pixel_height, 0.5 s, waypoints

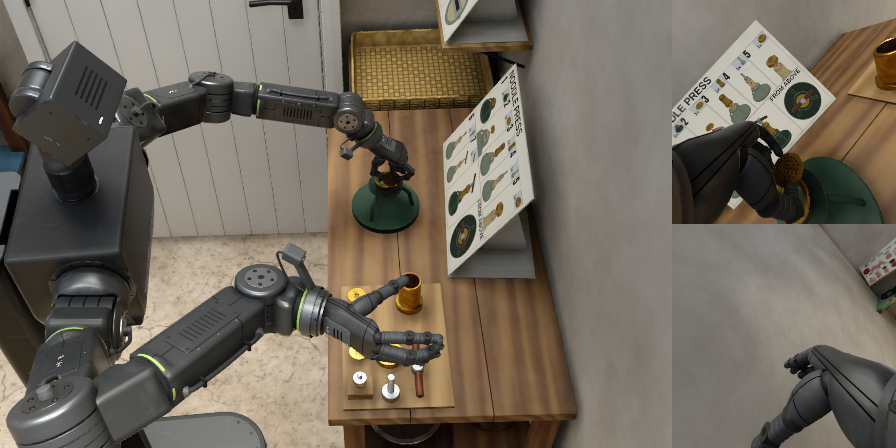R 69 847 578, 94 4 35, 35 -2 -94, 81, tips 13 -10 103, 18 89 104, 3 90 105, -11 90 102, -24 88 86. L 74 1345 1279, 0 100 0, -98 0 19, 22, tips 13 -15 91, 14 -62 92, 6 -37 57, -8 -35 51, -18 -34 46. Base. Camera 1473, -3 76 65, 100 4 0

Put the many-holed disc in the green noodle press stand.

R417311626 L386171123500499500497t500498499i500503499m500500501r500501501l500500500 B500500500
